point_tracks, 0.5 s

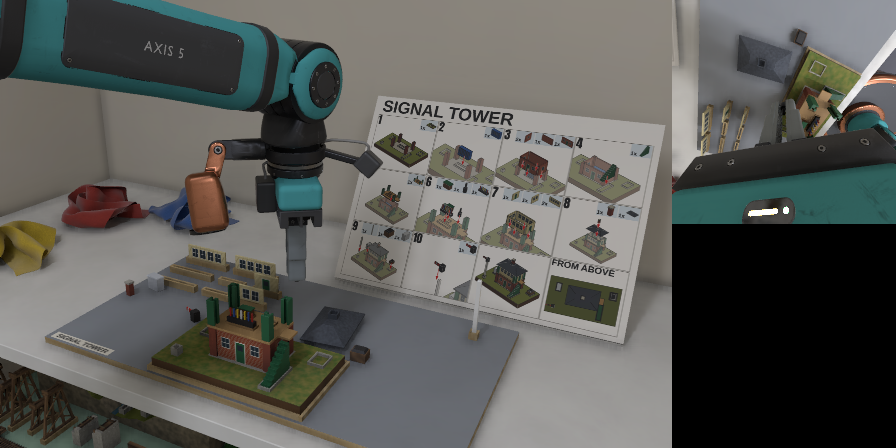R -48 52 783, -2 93 37, 17 37 -91, 8. Camera 450, 2 -93 -36
0: (294.2, 170.8, 0.738)
1: (293.7, 261.4, 0.795)
2: (296.4, 271.2, 0.770)

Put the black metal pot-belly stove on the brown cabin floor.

0: (267.1, 185.0, 0.695)
1: (267.2, 281.7, 0.747)
2: (271.3, 289.3, 0.730)
